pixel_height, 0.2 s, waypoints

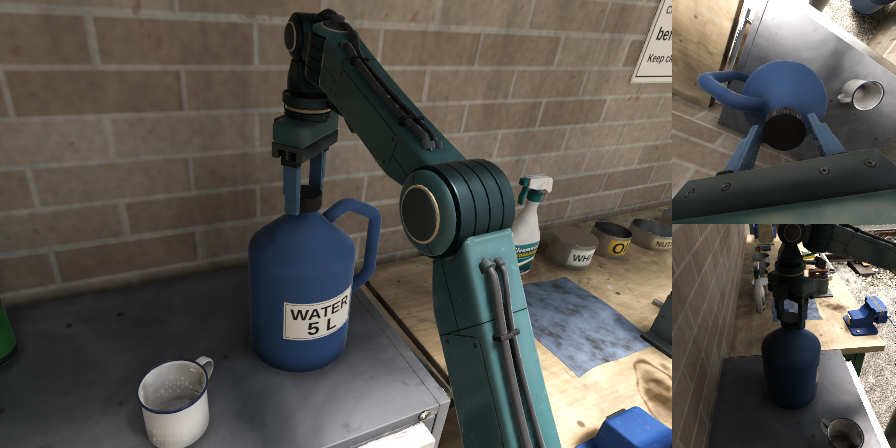R -27 274 590, 0 100 0, -41 0 -91, 63. Camera 548, 3 47 88, 100 -7 0

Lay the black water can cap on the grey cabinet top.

R303195273500509500500
